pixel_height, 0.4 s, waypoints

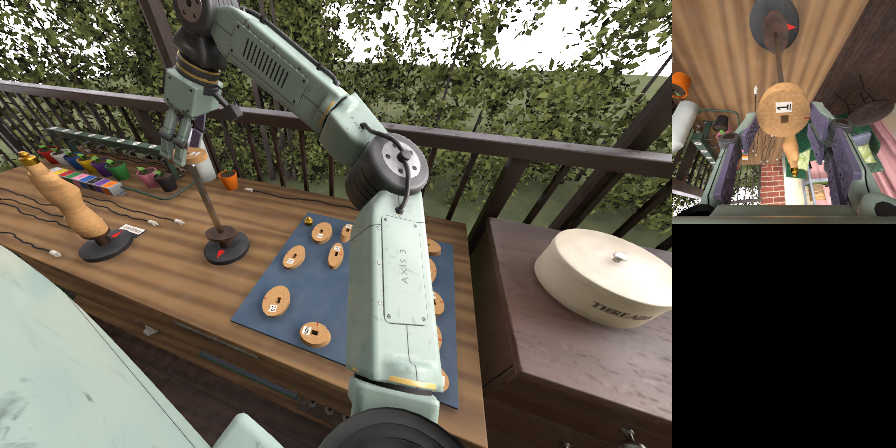R -315 199 471, -51 86 -1, -14 -9 -99, 57. Base. Camera 505, 0 66 75, 100 0 0

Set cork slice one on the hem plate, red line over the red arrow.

R211208147500499500494 B500500500
